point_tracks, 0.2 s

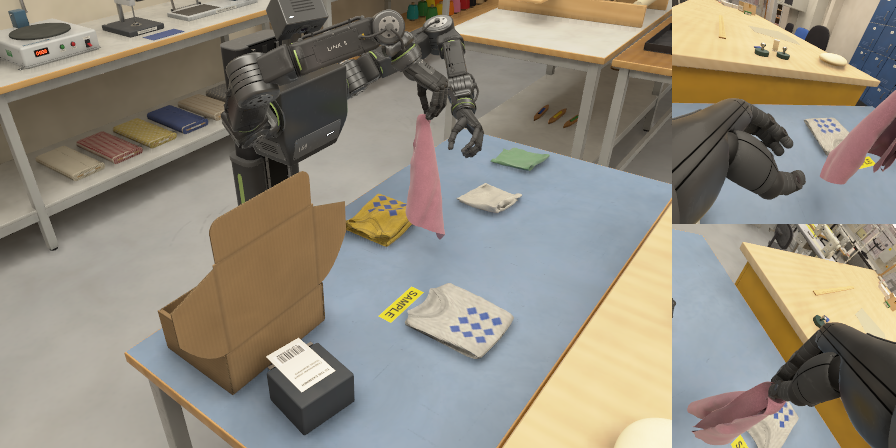R 203 -240 1264, 4 84 54, 95 14 -28, 0, tips 11 33 105, 14 42 105, 3 42 106, -10 39 102, -23 40 92. L 309 -192 1488, -53 83 -19, -74 -33 58, 26, tips 13 -20 104, 17 -59 105, 4 -59 105, -10 -59 102, -23 -62 92. Base. Camera 882, -4 -84 -55
0: (432.8, 55.6, 1.198)
1: (425.1, 110.7, 1.267)
2: (434.3, 111.5, 1.261)
3: (0.011, 0.033, 0.105)
4: (0.014, 0.042, 0.105)
5: (0.003, 0.042, 0.106)
6: (-0.010, 0.039, 0.102)
7: (-0.023, 0.040, 0.092)
10: (479.9, 109.4, 1.512)
11: (449.6, 144.6, 1.501)
12: (465.1, 149.3, 1.475)
13: (0.013, -0.020, 0.104)
14: (0.017, -0.059, 0.105)
15: (0.004, -0.059, 0.105)
16: (-0.010, -0.059, 0.102)
17: (-0.023, -0.062, 0.092)
base: (0.000, 0.000, 0.000)

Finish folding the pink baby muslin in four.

0: (433.4, 55.1, 1.199)
1: (425.9, 110.1, 1.267)
2: (434.9, 111.2, 1.260)
3: (0.015, 0.056, 0.096)
4: (0.016, 0.030, 0.101)
5: (0.004, 0.036, 0.103)
7: (-0.023, 0.041, 0.092)
10: (474.6, 107.2, 1.506)
11: (447.9, 143.7, 1.487)
12: (460.5, 147.0, 1.468)
13: (0.013, -0.026, 0.103)
14: (0.017, -0.055, 0.105)
15: (0.004, -0.056, 0.105)
17: (-0.023, -0.060, 0.092)
